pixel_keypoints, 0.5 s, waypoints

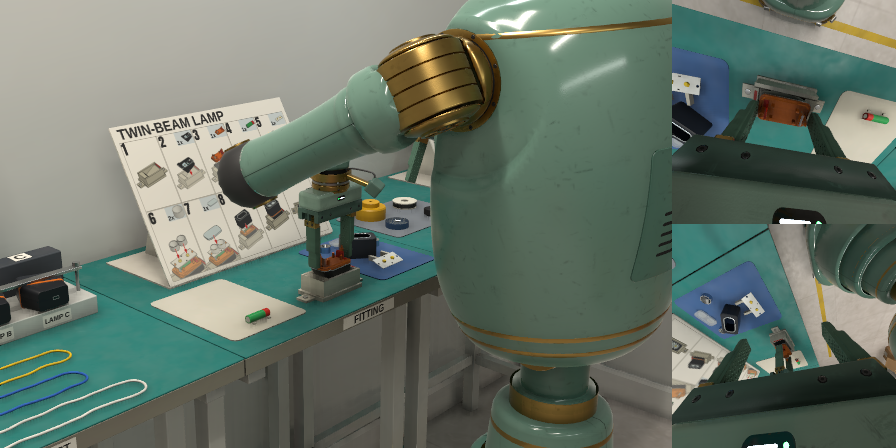R 172 -75 1662, -29 95 8, 61 25 -75, 100. L -9 53 1603, 0 95 31, -67 22 -70, 69. Base. Camera 605, 0 -95 -31

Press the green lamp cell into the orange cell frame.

R615340500 L484405475462514487507499475 B500500500
